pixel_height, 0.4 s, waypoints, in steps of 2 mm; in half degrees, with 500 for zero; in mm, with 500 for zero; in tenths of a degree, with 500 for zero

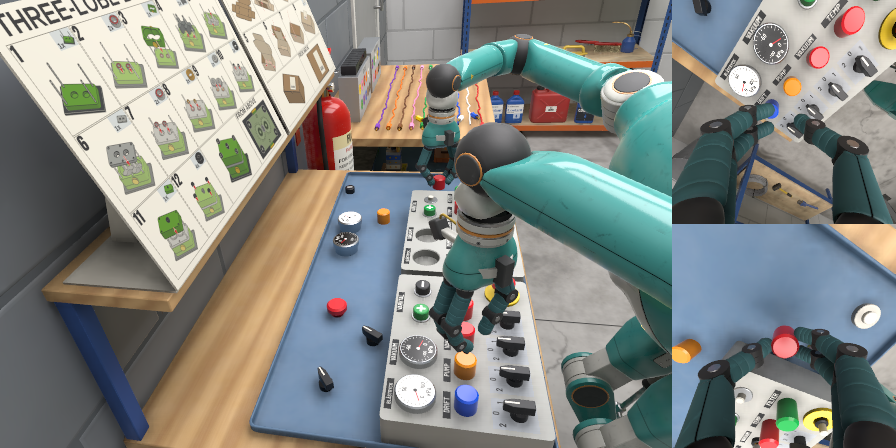R 206 548 1027, 0 100 0, 95 0 32, 22, tips 0 -20 145, 12 19 147, -12 19 146. L 137 447 429, 0 100 0, 89 0 45, 21, tips 0 20 145, 12 -18 147, -12 -19 147. Base. Camera 1435, -4 54 84, 100 8 0

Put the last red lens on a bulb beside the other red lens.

R448176474500500500485t500509497i500493498m500496499 L473329494500500500501t500500500i500500500m500500500 B499500500
